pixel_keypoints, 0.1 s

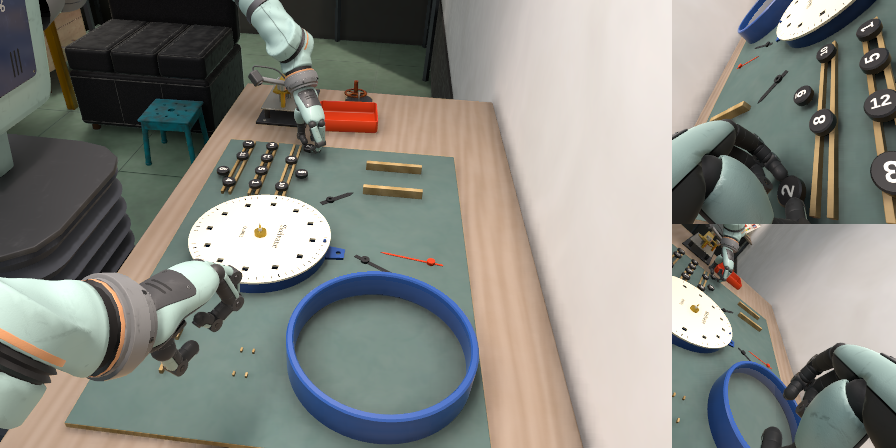R -106 94 449, 16 61 77, 55 -70 44, 17, tips 14 18 90, 14 60 92, 5 37 62. L -51 -147 1031, -3 81 59, -54 -51 67, 11, tips 14 -22 91, 15 -54 93, 5 -36 62. Base. Camera 520, 3 -80 -60

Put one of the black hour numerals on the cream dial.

R317543501364684503390639498t499500500i500501500 L473298499470383495476389502t500493496i502509495m500500497 B500500500
